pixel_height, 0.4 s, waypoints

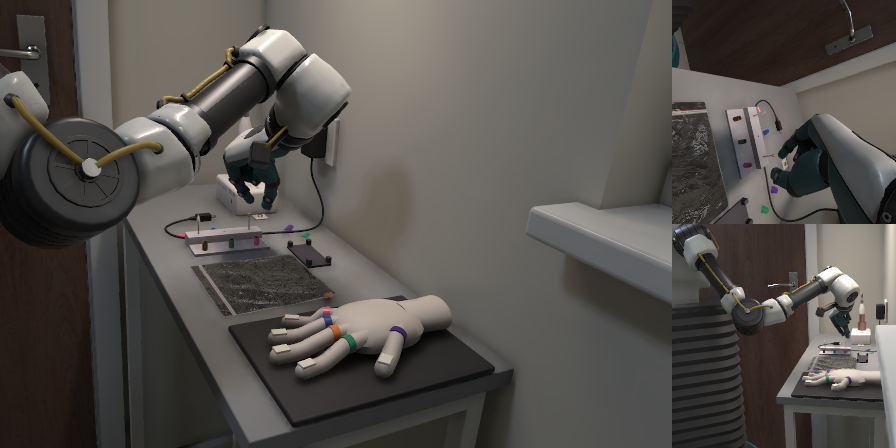R -93 266 824, 12 90 42, -90 -8 44, 6, tips 15 32 124, 16 62 126, 6 43 74, -10 41 66, -22 39 60. Base. Camera 345, 3 34 94, 100 -9 0

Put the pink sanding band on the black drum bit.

R255235020500499499501t500500500i499499500m500500500r500499499l500500500 B500500500
